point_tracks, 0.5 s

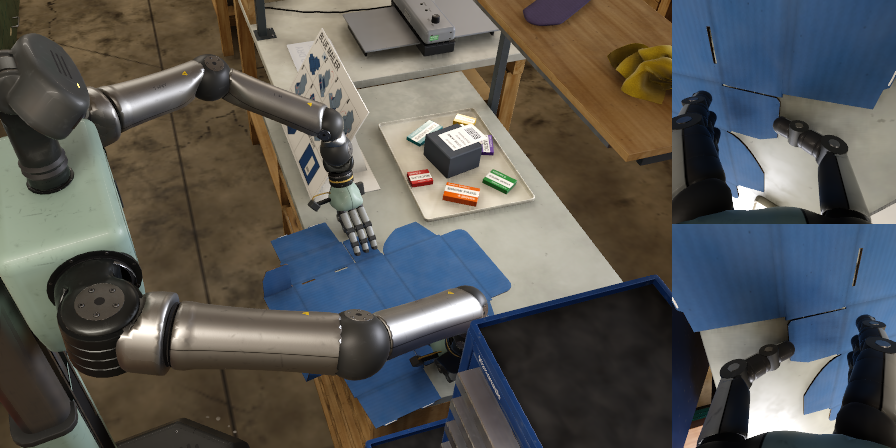R 218 296 1413, -14 43 89, -40 -85 35, 64, tips 0 3 135, 23 84 142, 0 84 142, -23 84 142. L 37 29 1675, 15 88 45, -41 -36 84, 64, tips 0 -3 135, 23 -84 142, 0 -85 141, -23 -84 141. Base. Camera 1225, -1 -70 -72
0: (454.2, 347.0, 1.306)
1: (446.6, 380.3, 1.398)
2: (428.6, 343.9, 1.428)
3: (0.000, 0.003, 0.135)
4: (0.023, 0.084, 0.142)
5: (0.000, 0.084, 0.142)
6: (-0.023, 0.084, 0.142)
10: (342.4, 191.6, 1.620)
11: (342.5, 228.3, 1.710)
12: (356.9, 240.7, 1.639)
13: (0.000, -0.003, 0.135)
14: (0.023, -0.084, 0.142)
15: (0.000, -0.085, 0.141)
16: (-0.023, -0.084, 0.141)
base: (0.000, 0.000, 0.000)

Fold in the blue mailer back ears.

0: (453.2, 345.2, 1.308)
1: (443.3, 374.5, 1.404)
2: (429.1, 346.0, 1.426)
3: (0.000, 0.014, 0.134)
4: (0.023, 0.085, 0.142)
5: (0.000, 0.085, 0.142)
6: (-0.023, 0.085, 0.142)
10: (343.4, 191.7, 1.616)
11: (344.9, 229.9, 1.698)
12: (356.3, 239.8, 1.642)
13: (0.000, -0.016, 0.133)
14: (0.023, -0.085, 0.141)
16: (-0.023, -0.085, 0.141)
